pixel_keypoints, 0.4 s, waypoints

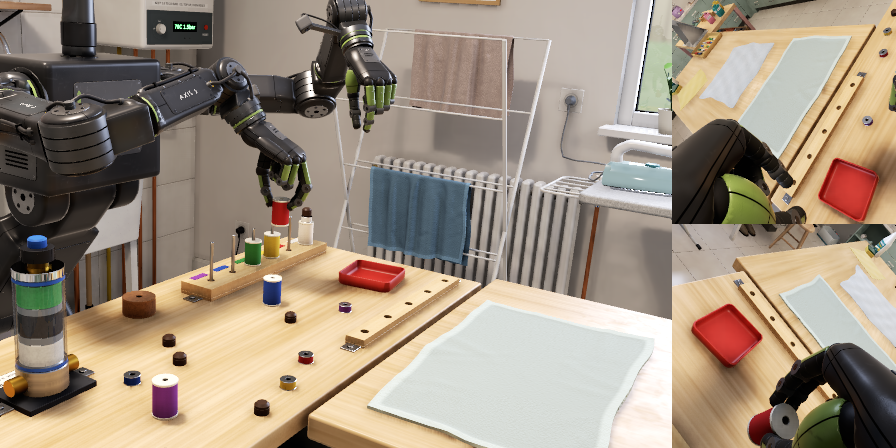R -94 -41 1338, -7 96 26, 98 11 -17, 23, tips 15 28 124, 23 64 125, 6 66 125, -10 43 55, -22 42 51. L 48 -185 1423, -6 96 26, -50 -26 83, 8, tips 15 -30 125, 16 -64 126, 6 -43 74, -10 -40 66, -21 -39 59. Base. Camera 476, 6 -96 -26

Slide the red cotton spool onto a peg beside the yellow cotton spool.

R458355606448446600463447608t501517495i499493498m500490496r500500500l501499501 L530249500520347502530350498t500500500i500500500m500500500r500500500l500500499 B500500500
